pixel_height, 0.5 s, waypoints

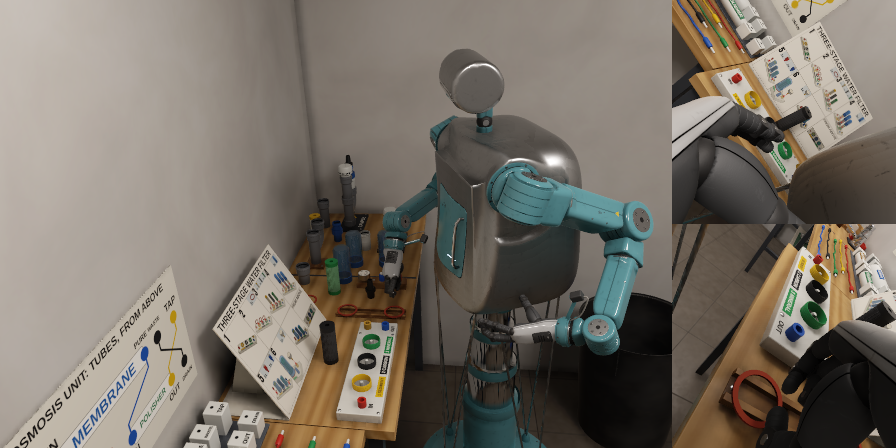R 95 955 1502, 0 100 0, -37 0 -93, 7, tips 18 31 106, 18 63 107, 6 43 74. L 325 799 1146, -39 -3 92, 87 -34 35, 96, tips 15 12 123, 21 -106 124, 4 -106 125. Base. Camera 1017, -4 42 91, 100 9 0

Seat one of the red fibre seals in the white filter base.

R395306012500500500499t500500500i500500500m500500499 L502310218t500500500 B500500500
